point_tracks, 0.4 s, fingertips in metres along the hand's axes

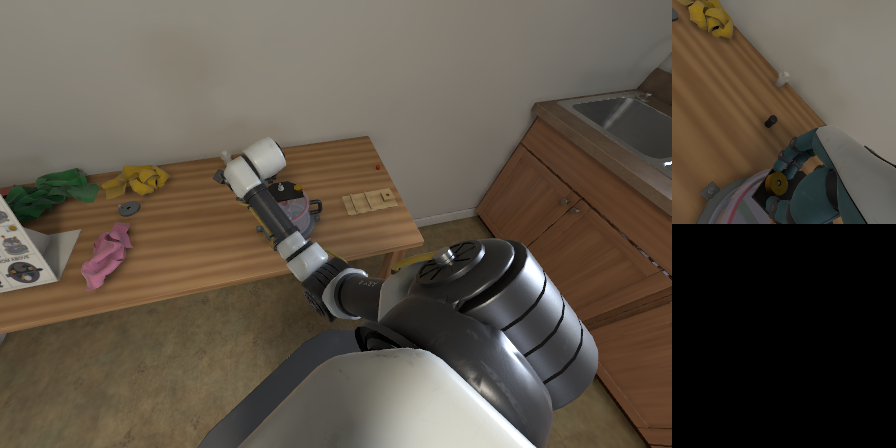R -214 -94 760, 0 60 80, -46 -71 53, 27, tips 15 26 125, 24 67 125, 6 67 125, -10 40 62, -22 40 56. Base. Head -43 53. Camera 690, 0 -61 -80
0: (252.9, 159.4, 0.664)
1: (265.9, 196.6, 0.747)
2: (261.0, 186.6, 0.772)
3 thumb: (0.015, 0.026, 0.125)
4 index: (0.024, 0.067, 0.125)
5 middle: (0.006, 0.067, 0.125)
6 ring: (-0.010, 0.040, 0.062)
7 little: (-0.022, 0.040, 0.056)
base: (0.000, 0.000, 0.000)
head: (-0.751, 0.918)

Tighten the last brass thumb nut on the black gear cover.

0: (252.3, 159.6, 0.664)
1: (265.2, 196.7, 0.748)
2: (260.3, 187.2, 0.772)
3 thumb: (0.015, 0.028, 0.125)
5 middle: (0.006, 0.066, 0.125)
6 ring: (-0.010, 0.040, 0.066)
7 little: (-0.021, 0.039, 0.060)
head: (-0.749, 0.919)
